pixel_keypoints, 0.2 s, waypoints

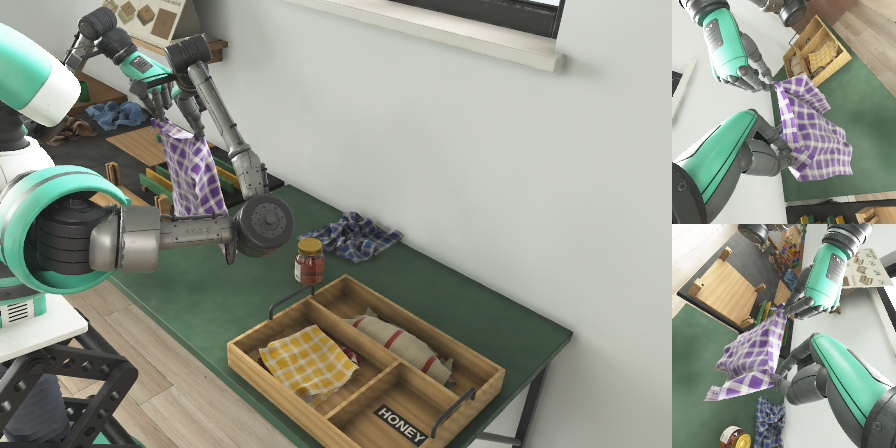R -282 -193 1260, 22 74 64, -52 -47 72, 0, tips 16 40 123, 17 54 124, 6 45 63, -10 43 56, -22 41 51. L -390 -240 1353, 11 69 72, -86 -30 42, 0, tips 15 -38 126, 17 -52 126, 6 -45 63, -10 -43 56, -22 -42 51. Base. Camera 888, 5 -85 -52

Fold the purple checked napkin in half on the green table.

R332295492353377491350372491t501512496i502489496m500499501r500500500l500500500 L296278495308349493317353490t502479492i504518492m500500500r500501500l501501501 B500500500
